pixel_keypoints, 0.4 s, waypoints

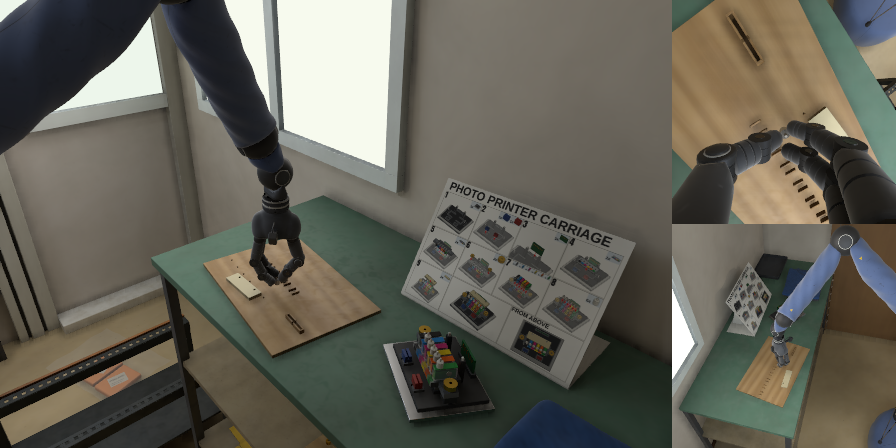R -140 121 1210, -4 88 47, -100 -6 3, 1, tips 0 -13 176, 15 13 178, -15 8 176. Base. Camera 736, -1 -88 -47

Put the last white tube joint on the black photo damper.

R486495409488567413482566413t500504498i500495498m500500500 B500500500
